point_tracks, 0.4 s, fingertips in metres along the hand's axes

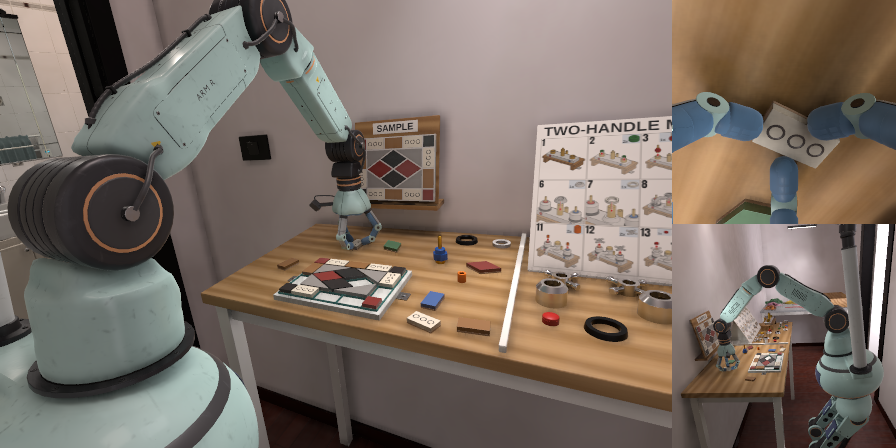R 49 54 944, 11 94 31, 54 -32 78, 31, tips 0 -22 133, 21 12 132, -20 12 133. Base. Camera 348, -11 -95 -30
0: (349.7, 198.9, 0.907)
1: (349.2, 247.7, 0.925)
2: (359.0, 240.5, 0.964)
3 thumb: (0.000, -0.022, 0.133)
4 index: (0.021, 0.012, 0.132)
5 middle: (-0.020, 0.012, 0.133)
base: (0.000, 0.000, 0.000)

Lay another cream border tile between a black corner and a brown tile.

0: (349.7, 198.8, 0.907)
1: (349.7, 247.2, 0.927)
2: (358.5, 240.8, 0.962)
3 thumb: (0.000, -0.021, 0.132)
4 index: (0.017, 0.010, 0.131)
5 middle: (-0.017, 0.010, 0.131)
